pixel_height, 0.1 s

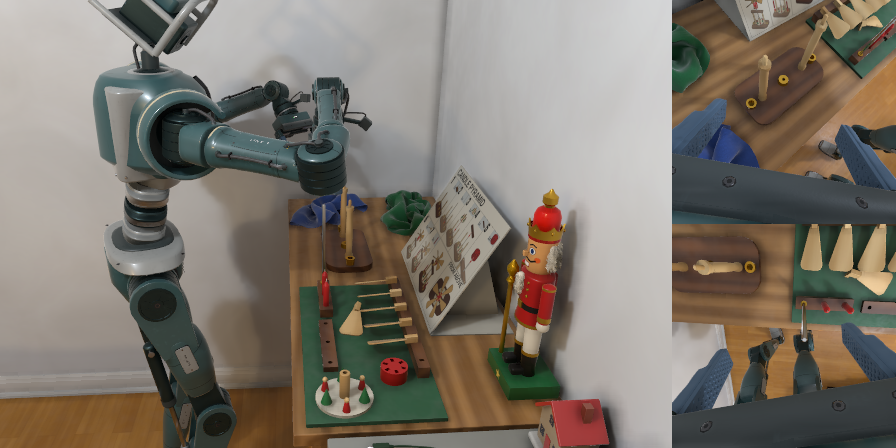R -9 470 1345, 2 99 11, 32 10 -94, 110. L -77 515 1698, 46 74 -49, -73 0 -68, 110. Base. Camera 773, 0 40 92, 100 -1 0

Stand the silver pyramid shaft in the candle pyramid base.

R326178306493505502500 L306152258 B500500500
